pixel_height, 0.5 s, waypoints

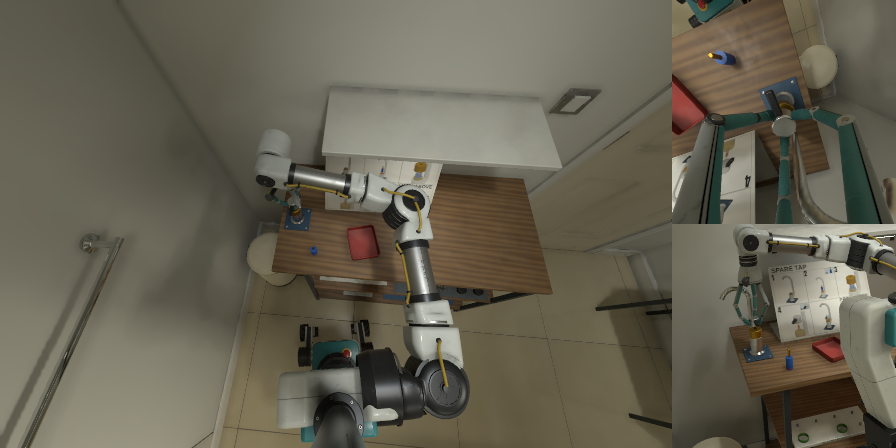R -158 811 446, 0 100 0, -58 0 81, 29, tips 0 -20 198, 17 9 198, -19 12 199. Camera 946, 0 91 41, 100 0 0

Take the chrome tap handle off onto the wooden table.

R291201140500500500497t500532487i460480480m541472476
